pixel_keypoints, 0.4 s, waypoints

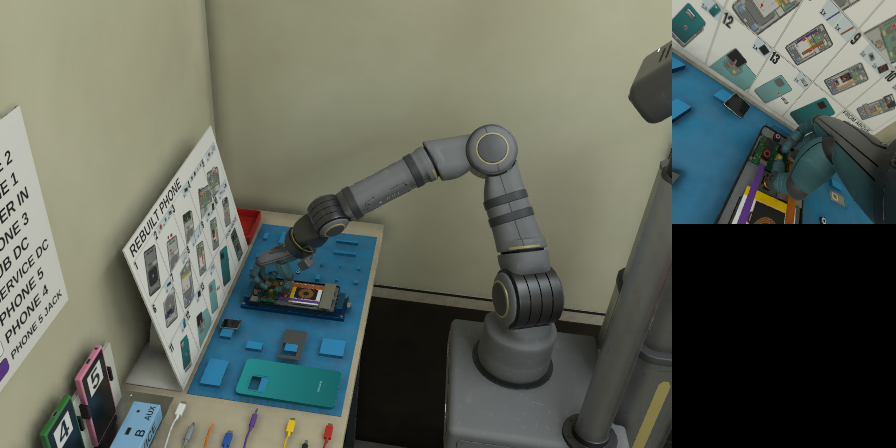R -128 133 1382, -6 88 47, -93 -21 29, 6, tips 15 26 91, 15 52 92, 5 37 62. Base. Camera 928, 3 -82 -57

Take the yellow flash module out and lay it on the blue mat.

R436520500440600501430597499t500506500i501492500m499500500 B500500500
